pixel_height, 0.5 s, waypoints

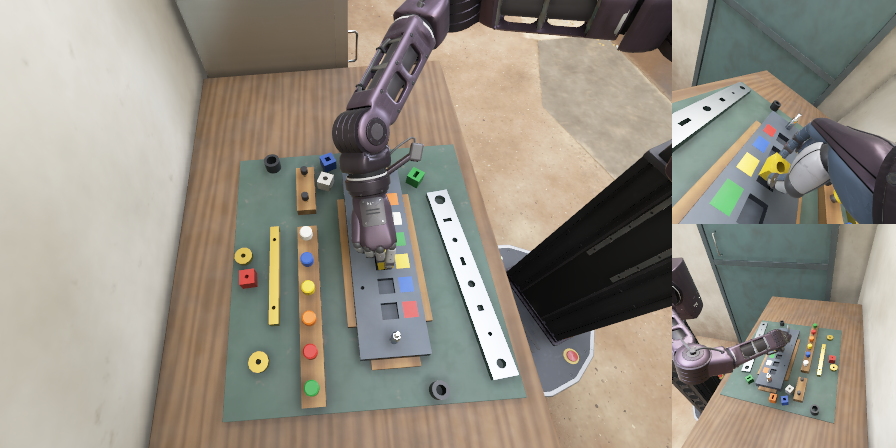R 64 533 221, 13 98 -12, 6 -13 -99, 11, tips 13 24 105, 13 57 105, 5 38 53, -8 36 47, -18 35 43. Base. Camera 599, -3 89 46, 100 3 0

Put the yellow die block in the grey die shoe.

R382253059500501501489t501512497i501489497m500500500r500499501l500500500 B500500500
